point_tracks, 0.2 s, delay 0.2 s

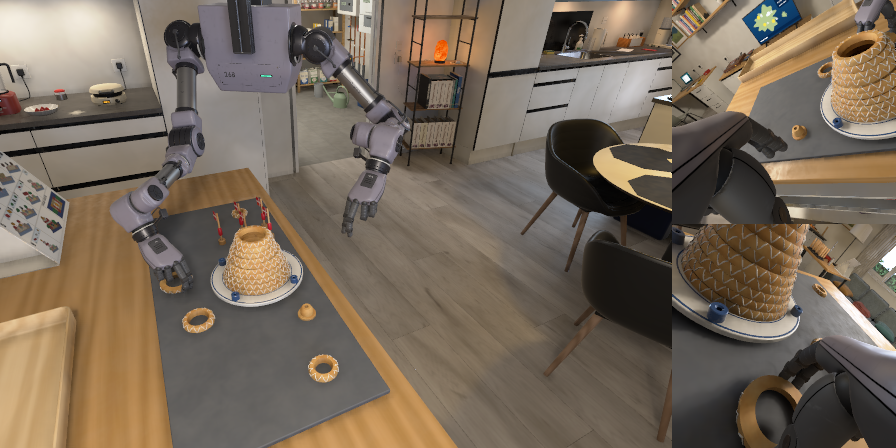R -438 153 1086, -1 85 52, 83 30 -47, 76, tips 15 0 125, 25 92 126, 5 91 125, -11 40 61, -27 37 55. L 60 -8 1059, -1 85 53, 54 -44 72, 96, tips 15 12 123, 26 -102 125, 5 -106 125, -11 -40 66, -27 -38 60. Base. Camera 1583, 1 -85 -53
0: (165.7, 242.7, 1.024)
1: (164.2, 272.5, 1.109)
2: (186.6, 285.5, 1.064)
3: (0.015, 0.000, 0.125)
4: (0.025, 0.092, 0.126)
5: (0.005, 0.091, 0.125)
6: (-0.011, 0.040, 0.061)
7: (-0.027, 0.037, 0.055)
10: (359.4, 179.0, 0.996)
11: (367.9, 210.8, 1.101)
12: (346.0, 229.6, 1.018)
13: (0.015, 0.012, 0.123)
14: (0.026, -0.102, 0.125)
15: (0.005, -0.106, 0.125)
16: (-0.011, -0.040, 0.066)
17: (-0.027, -0.038, 0.060)
base: (0.000, 0.000, 0.000)

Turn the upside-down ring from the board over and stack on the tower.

0: (164.9, 239.9, 1.019)
1: (165.3, 271.0, 1.101)
2: (184.2, 281.8, 1.063)
3: (0.015, 0.011, 0.125)
4: (0.025, 0.087, 0.126)
5: (0.005, 0.085, 0.125)
6: (-0.011, 0.041, 0.057)
7: (-0.027, 0.038, 0.052)
10: (349.9, 177.8, 0.985)
11: (356.8, 209.7, 1.092)
12: (333.7, 227.5, 1.011)
13: (0.015, 0.005, 0.125)
14: (0.026, -0.099, 0.126)
15: (0.005, -0.100, 0.125)
16: (-0.011, -0.040, 0.065)
17: (-0.027, -0.038, 0.059)
